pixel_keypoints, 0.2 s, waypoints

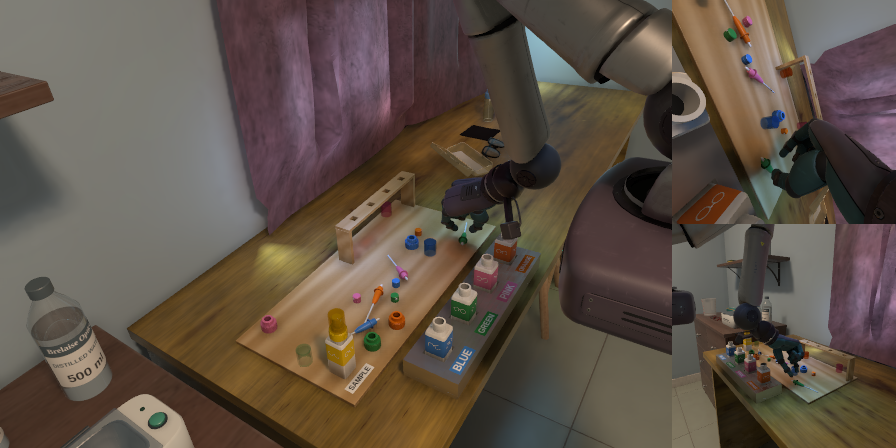R 254 6 1022, 23 47 85, -95 -9 30, 10, tips 15 29 124, 15 64 125, 6 43 74, -10 40 66, -21 39 59. Base. Camera 635, -9 -84 -54

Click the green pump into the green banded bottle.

R623459501631504502619503500t500499500i500501500m500500501r500500501l501500500
